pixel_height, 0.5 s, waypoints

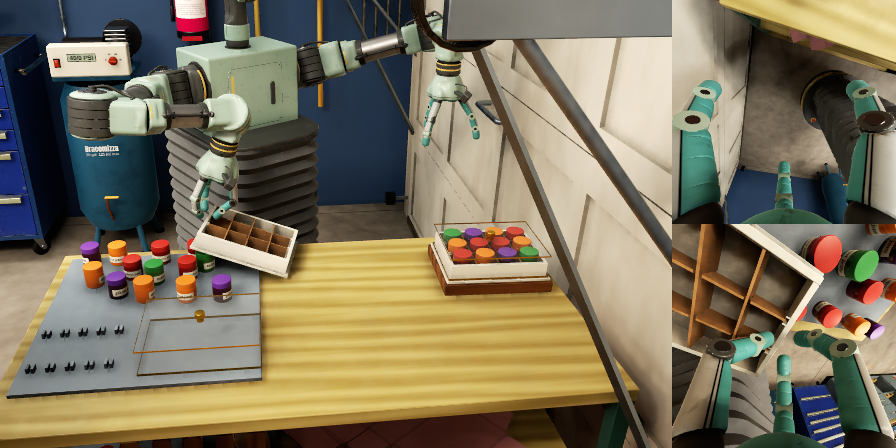R -292 647 1359, -30 96 -1, -95 -29 9, 27, tips 0 -22 146, 19 11 147, -19 11 147. L 273 534 1588, 0 100 0, -62 0 -78, 142, tips 0 82 147, 71 -41 147, -71 -41 147. Base. Camera 769, 0 45 89, 100 0 0

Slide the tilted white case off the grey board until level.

R204218101500500501501t500500500i500500500m500500500 B500500500
